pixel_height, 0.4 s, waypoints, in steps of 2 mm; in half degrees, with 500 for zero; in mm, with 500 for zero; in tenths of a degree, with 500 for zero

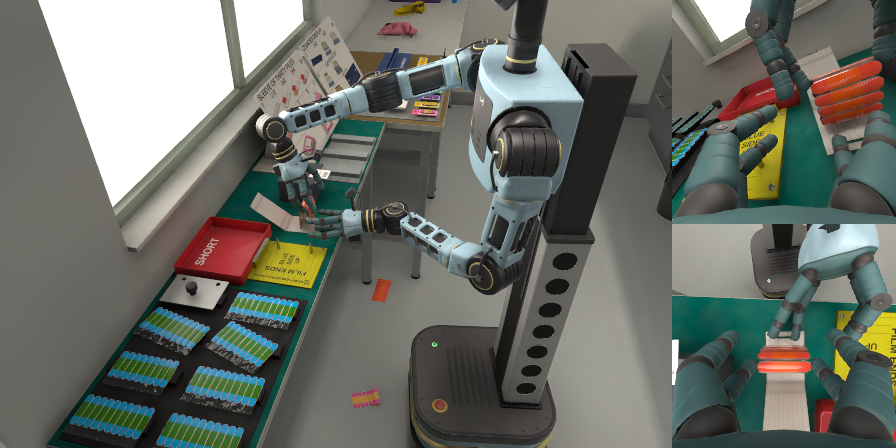R -94 782 1158, 39 92 -8, -20 0 -98, 92, tips 18 -54 131, 19 54 132, -19 39 132, -19 -39 132. L -87 822 1083, -98 16 9, 15 40 90, 87, tips 19 88 118, 19 -15 131, -19 -15 131, -19 65 132. Base. Camera 1675, -2 60 80, 100 3 0

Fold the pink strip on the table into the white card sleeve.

R302208427504500520501t500500500i500500500m500496500r500504500 L312226426499500500499t500499500i500500499m500500500r500502499
